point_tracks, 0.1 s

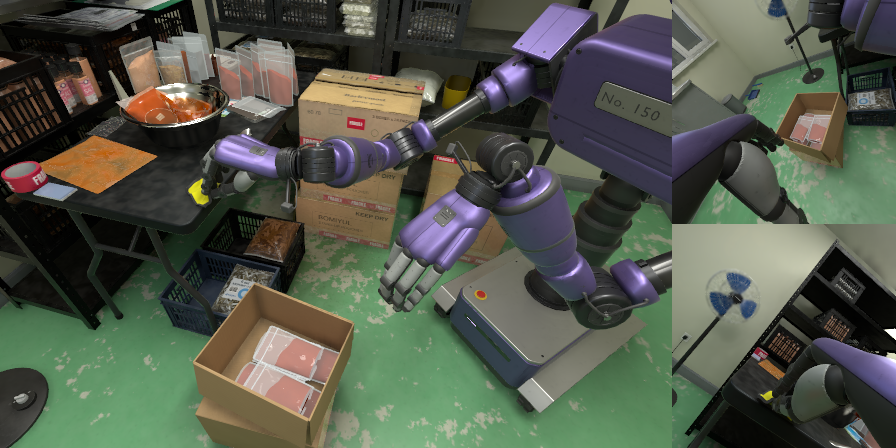R -351 -99 1001, -65 43 63, -71 -63 -30, 0, tips 26 70 218, 37 92 221, 7 88 219, -22 88 212, -48 92 191. L 208 120 878, 7 69 72, 86 -40 31, 168, tips 26 19 216, 37 -182 218, 7 -183 219, -22 -184 213, -49 -181 180. Camera 1402, 3 -73 -68
0: (231.4, 165.8, 0.926)
1: (214.8, 190.4, 1.004)
2: (209.0, 185.7, 0.998)
3: (0.026, 0.070, 0.218)
4: (0.037, 0.092, 0.221)
5: (0.007, 0.088, 0.219)
6: (-0.022, 0.088, 0.212)
7: (-0.048, 0.092, 0.191)
10: (423.5, 239.3, 0.792)
11: (446.9, 254.8, 0.907)
12: (387.4, 288.3, 0.850)
13: (0.026, 0.019, 0.216)
14: (0.037, -0.182, 0.218)
15: (0.007, -0.183, 0.219)
16: (-0.022, -0.184, 0.213)
17: (-0.049, -0.181, 0.180)

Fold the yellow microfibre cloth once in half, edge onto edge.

0: (224.7, 155.7, 0.913)
1: (212.0, 184.0, 0.994)
2: (205.9, 179.6, 0.989)
3: (0.027, 0.084, 0.213)
4: (0.036, 0.081, 0.217)
5: (0.007, 0.085, 0.217)
10: (423.5, 239.3, 0.792)
11: (446.9, 254.7, 0.907)
12: (387.4, 288.2, 0.850)
